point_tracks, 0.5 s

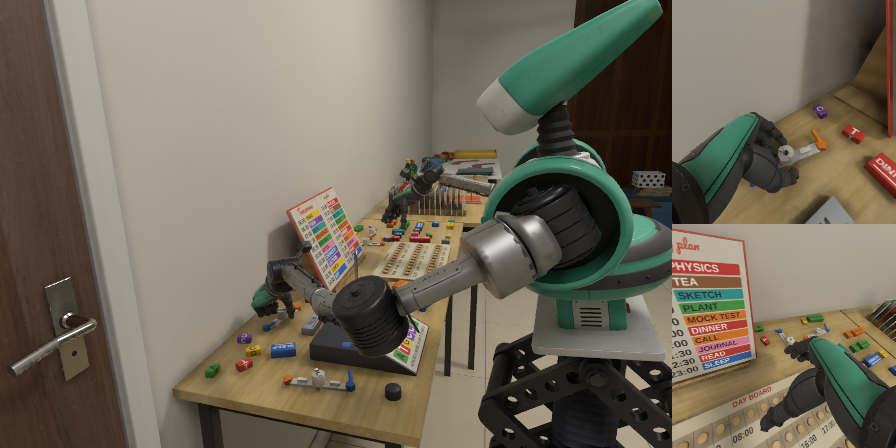R 205 -4 1533, -30 95 6, -46 -20 87, 96, tips 15 -12 123, 21 106 124, 4 106 125, -13 107 122, -28 104 102. L -140 228 1119, 27 77 58, 84 10 -53, 25, tips 15 -19 124, 16 -74 126, 6 -44 75, -10 -40 66, -21 -39 60. Base. Camera 519, -4 -97 -25
0: (403.3, 189.5, 1.525)
1: (402.4, 225.2, 1.483)
2: (383.7, 218.6, 1.583)
3: (0.015, -0.012, 0.123)
4: (0.021, 0.106, 0.124)
5: (0.004, 0.106, 0.125)
6: (-0.013, 0.107, 0.122)
7: (-0.028, 0.104, 0.102)
10: (264.0, 279.1, 1.049)
11: (287.7, 312.9, 1.107)
12: (274.3, 309.3, 1.131)
13: (0.015, -0.019, 0.124)
14: (0.016, -0.074, 0.126)
15: (0.006, -0.044, 0.075)
16: (-0.010, -0.040, 0.066)
17: (-0.021, -0.039, 0.060)
base: (0.000, 0.000, 0.000)

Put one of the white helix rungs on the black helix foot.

10: (263.1, 280.5, 1.049)
11: (284.8, 313.7, 1.111)
12: (275.5, 311.1, 1.128)
13: (0.015, -0.029, 0.124)
14: (0.016, -0.064, 0.126)
